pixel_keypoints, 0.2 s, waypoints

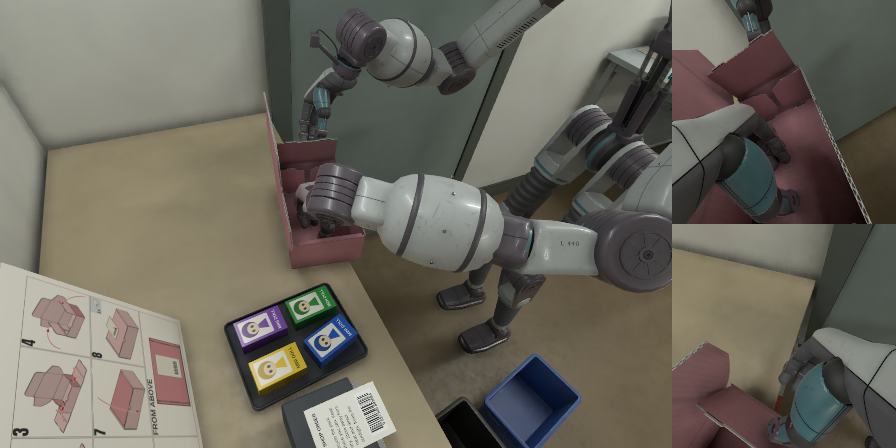R -57 -204 916, -19 97 14, -41 -21 89, 50, tips 21 23 153, 30 93 155, 6 94 155. L -45 12 855, -8 66 75, 42 70 -58, 39, tips 21 -28 153, 30 -87 155, 6 -88 155. Base. Camera 1474, 7 -66 -75

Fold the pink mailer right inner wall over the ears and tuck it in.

R489306476483385479471380486t501499500m499500500 L481456509485528507474496510t500500500i500499500m500500500 B500500500
